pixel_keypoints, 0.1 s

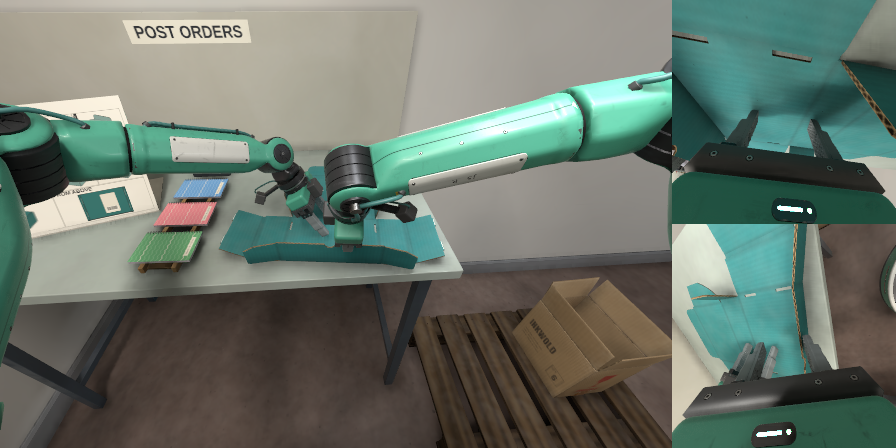R 26 18 556, 2 38 92, -5 92 -38, 55. L -29 -9 690, 52 66 54, 6 -66 75, 74. Base. Head 1 41. Camera 466, 0 -75 -66

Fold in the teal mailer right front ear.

R527484439522513437522545448 L461447511489480513486518506 B500500500
